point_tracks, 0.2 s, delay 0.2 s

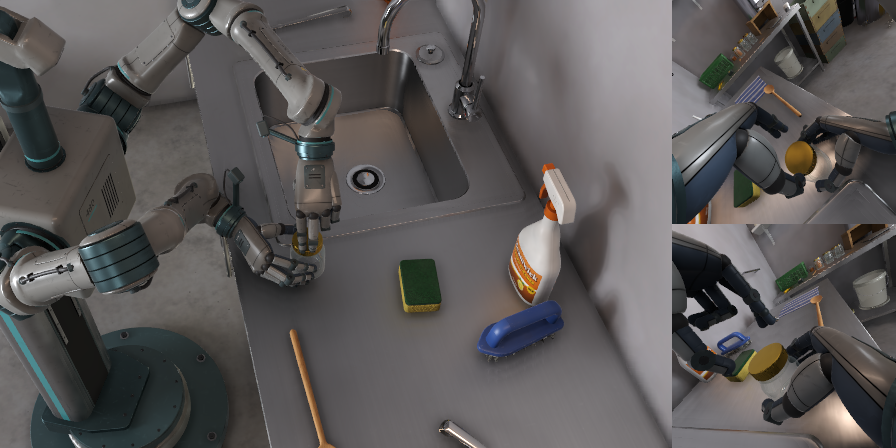R -53 53 1444, 93 13 35, 11 79 -60, 66, tips 15 5 122, 21 84 123, 4 89 123, -12 89 120, -28 89 104. L -50 6 1384, -3 61 79, -5 -79 61, 66, tips 15 -7 122, 24 -88 123, 6 -88 123, -9 -31 78, -19 -32 70. Camera 1221, 2 -61 -79
0: (241.6, 243.9, 1.402)
1: (303.7, 233.3, 1.470)
2: (308.0, 271.9, 1.417)
3: (0.015, 0.005, 0.122)
4: (0.021, 0.084, 0.123)
5: (0.004, 0.089, 0.123)
6: (-0.012, 0.089, 0.120)
7: (-0.028, 0.089, 0.104)
10: (305.9, 181.3, 1.289)
11: (305.5, 207.1, 1.410)
12: (306.8, 246.4, 1.358)
13: (0.015, -0.007, 0.122)
14: (0.024, -0.088, 0.123)
15: (0.006, -0.088, 0.123)
16: (-0.009, -0.031, 0.078)
17: (-0.019, -0.032, 0.070)

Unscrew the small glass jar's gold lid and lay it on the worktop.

0: (241.6, 243.7, 1.402)
1: (303.8, 234.7, 1.467)
2: (307.7, 269.9, 1.420)
3: (0.015, 0.011, 0.122)
4: (0.021, 0.087, 0.123)
5: (0.004, 0.081, 0.123)
6: (-0.012, 0.083, 0.120)
7: (-0.028, 0.088, 0.105)
10: (306.0, 185.6, 1.298)
11: (306.1, 210.9, 1.419)
12: (306.3, 250.0, 1.367)
14: (0.024, -0.087, 0.123)
15: (0.006, -0.087, 0.123)
17: (-0.018, -0.033, 0.070)
